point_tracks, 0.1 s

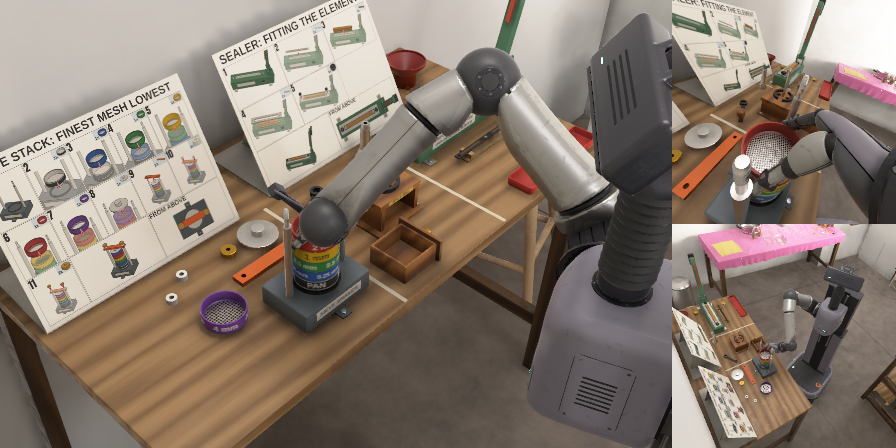R -28 10 1365, -40 39 83, 69 -47 55, 81, tips 13 -11 103, 20 87 105, 5 89 106, -9 35 51. Base. Camera 1054, 1 -76 -65
0: (347.8, 199.0, 1.265)
1: (296.0, 243.9, 1.337)
2: (338.7, 214.6, 1.392)
3: (0.013, -0.011, 0.103)
4: (0.020, 0.087, 0.105)
5: (0.005, 0.089, 0.106)
6: (-0.009, 0.035, 0.051)
base: (0.000, 0.000, 0.000)

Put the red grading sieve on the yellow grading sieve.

0: (348.0, 199.2, 1.265)
1: (296.1, 244.1, 1.337)
2: (338.8, 214.8, 1.392)
3: (0.013, -0.010, 0.104)
4: (0.020, 0.090, 0.104)
5: (0.005, 0.088, 0.106)
6: (-0.009, 0.034, 0.054)
base: (0.000, 0.000, 0.001)
